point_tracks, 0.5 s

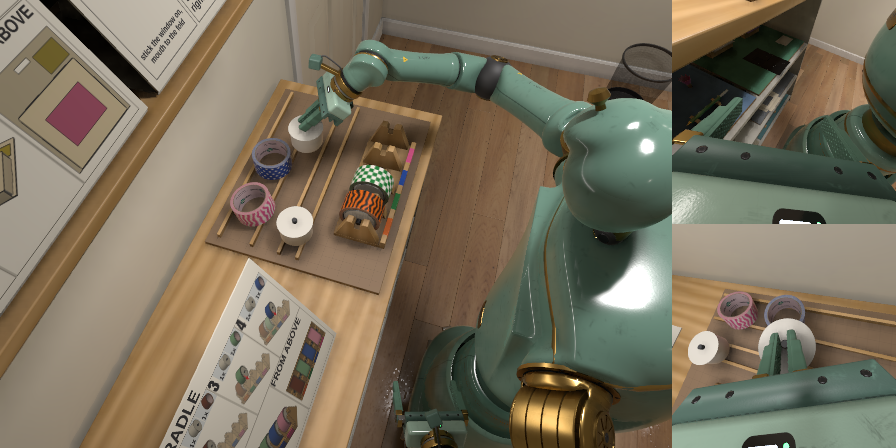R -71 -230 1075, -68 45 58, -13 -85 51, 10. L 185 343 987, -3 -52 85, 100 0 3, 110. Camera 1823, -1 -51 -86
0: (340.1, 89.6, 1.006)
1: (304.4, 126.8, 1.068)
2: (303.2, 117.0, 1.083)
10: (436.0, 439.6, 0.885)
11: (454.6, 387.0, 0.989)
12: (392.8, 387.7, 0.985)

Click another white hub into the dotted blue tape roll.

0: (321.2, 91.2, 1.005)
1: (286.4, 126.7, 1.069)
2: (285.7, 120.1, 1.079)
